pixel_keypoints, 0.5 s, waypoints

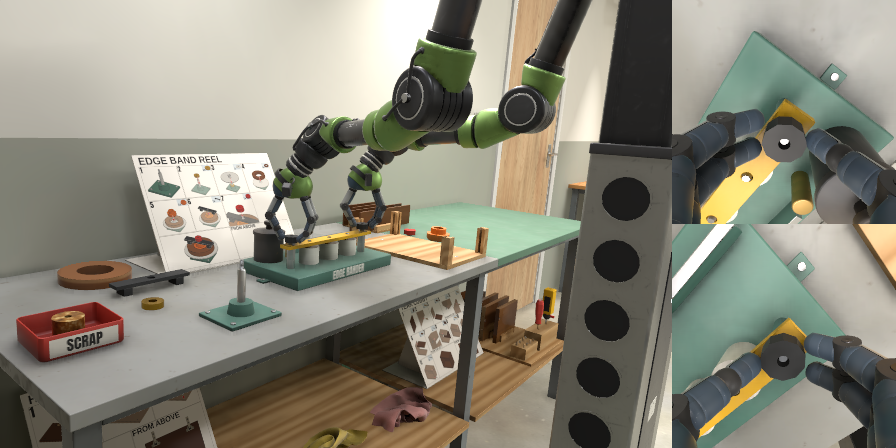R 71 -5 1435, -4 98 20, 98 0 20, 30, tips 0 -25 144, 12 23 146, -12 23 146. L -102 24 1240, -4 98 19, -98 -7 18, 30, tips 0 24 145, 12 -22 146, -12 -23 147. Base. Camera 380, 5 -98 -19

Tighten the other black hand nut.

R528428501525499484525493517t500496501i500505501m500505501 L456436500448517476460510526t500504501i500495501m500496500 B500500500
